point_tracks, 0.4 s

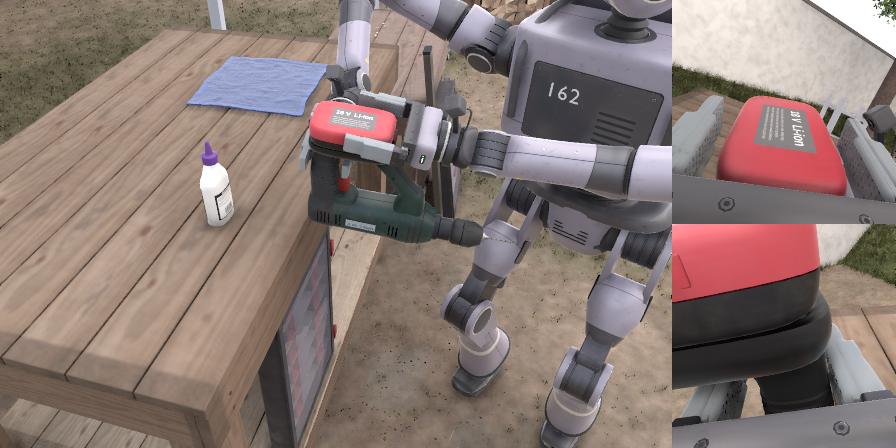R -18 -100 929, -22 76 -61, -97 -19 12, 61. L 36 -160 871, -97 -25 6, 23 -76 61, 94. Camera 697, -2 -77 -63
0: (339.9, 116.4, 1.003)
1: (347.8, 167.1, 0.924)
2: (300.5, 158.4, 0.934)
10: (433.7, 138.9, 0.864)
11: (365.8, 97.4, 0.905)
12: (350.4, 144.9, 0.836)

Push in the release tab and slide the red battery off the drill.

0: (340.3, 113.2, 0.999)
1: (345.9, 162.7, 0.920)
2: (304.4, 156.9, 0.931)
10: (423.5, 136.2, 0.868)
11: (355.5, 96.7, 0.906)
12: (341.1, 140.0, 0.842)
